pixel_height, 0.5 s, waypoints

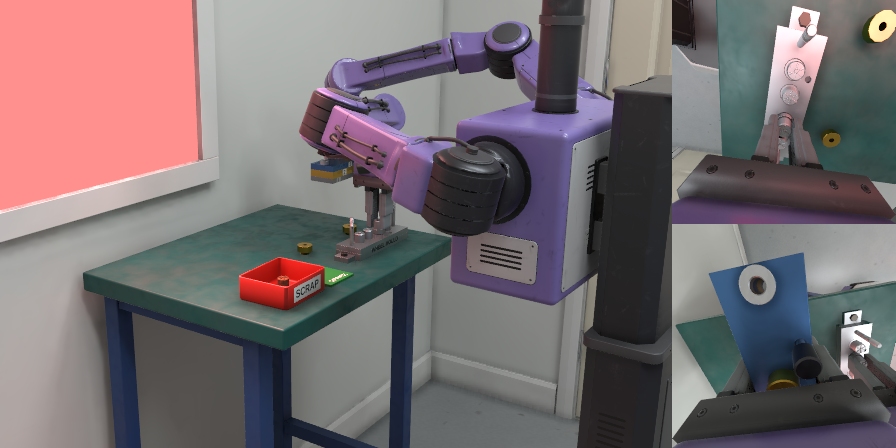R 22 437 1804, 0 100 0, 83 0 -56, 61. L 88 489 1661, 0 100 0, -83 0 56, 19. Base. Camera 538, 0 29 96, 100 -1 0

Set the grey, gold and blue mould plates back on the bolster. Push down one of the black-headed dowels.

R345173111501500500490 L379225039500500500481 B500500500
